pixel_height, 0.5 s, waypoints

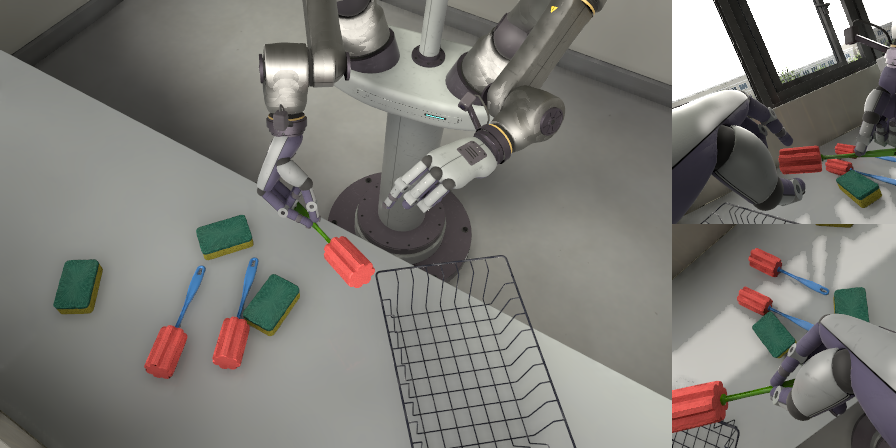R -50 792 551, 59 62 -52, -78 62 -14, 0, tips 16 41 135, 23 54 137, 5 32 79, -11 28 70. L 101 721 530, -63 73 -27, 50 64 58, 20, tips 17 -22 137, 25 -81 138, 5 -36 98, -11 -31 88. Camera 956, 0 83 56, 100 0 0

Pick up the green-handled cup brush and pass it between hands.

R357221162517528485500t502506498i500493497m500500499r500500500 L399217207469513502501t500500500i501500500m500500501r500500500
